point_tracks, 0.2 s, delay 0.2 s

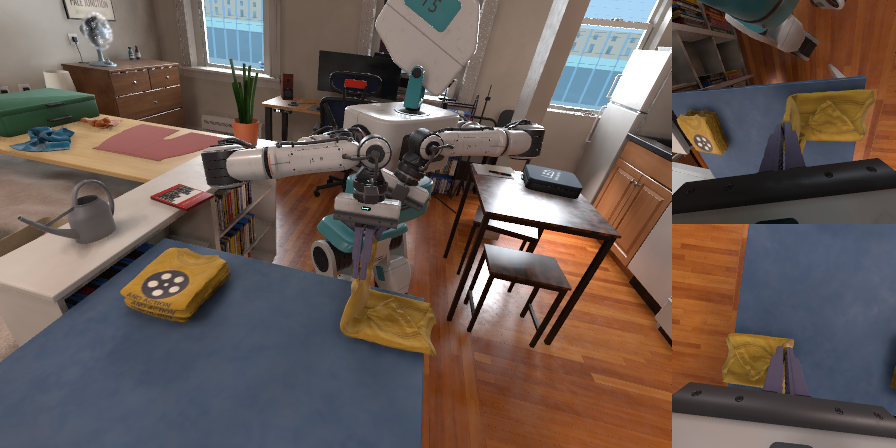R 52 105 717, -8 94 33, -97 -15 19, 5. L 94 34 843, -42 84 35, 89 45 0, 4. Base. Camera 1442, 9 -86 -51
0: (365.1, 219.1, 0.677)
1: (364.5, 272.2, 0.715)
2: (353.2, 270.1, 0.719)
10: (394.8, 195.8, 0.801)
11: (376.2, 238.6, 0.843)
12: (367.7, 234.3, 0.843)
base: (0.000, 0.000, 0.000)

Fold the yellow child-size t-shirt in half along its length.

0: (378.1, 222.4, 0.673)
1: (371.1, 274.8, 0.714)
2: (360.6, 272.0, 0.717)
10: (407.2, 200.9, 0.802)
11: (384.7, 242.3, 0.842)
12: (376.7, 237.6, 0.841)
